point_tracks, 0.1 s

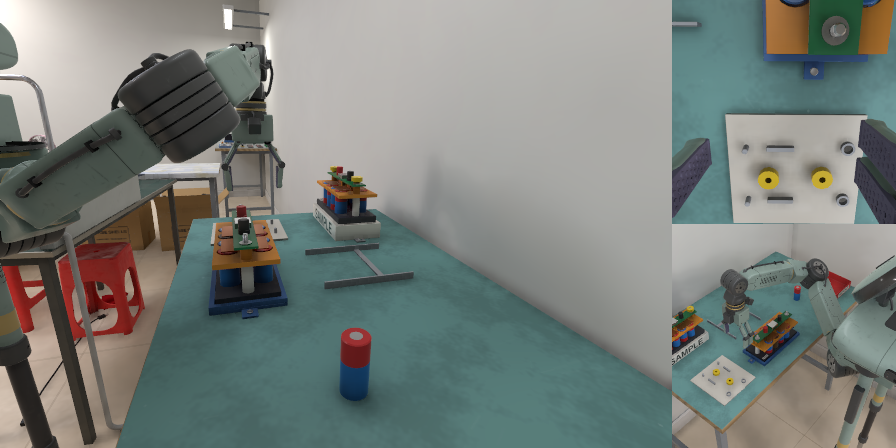R -181 -90 753, -2 95 30, -96 7 -29, 94. Camera 284, 2 -96 -29
0: (251.0, 126.8, 0.717)
1: (279.6, 181.9, 0.769)
2: (227.0, 183.7, 0.737)

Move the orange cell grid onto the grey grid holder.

0: (247.5, 121.6, 0.665)
1: (283.6, 181.2, 0.720)
2: (215.2, 183.0, 0.680)
